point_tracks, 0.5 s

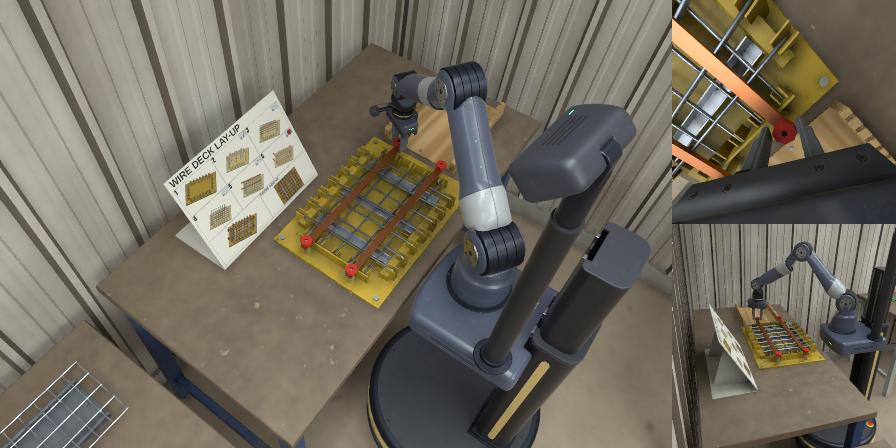R 192 -251 1783, 0 58 82, -41 -74 53, 38. Base. Camera 2220, 0 -58 -81
0: (401.7, 111.8, 1.685)
1: (402.6, 147.1, 1.768)
2: (393.8, 134.4, 1.798)
base: (0.000, 0.000, 0.000)

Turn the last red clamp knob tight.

0: (401.8, 111.6, 1.685)
1: (401.4, 141.0, 1.782)
2: (394.9, 140.1, 1.784)
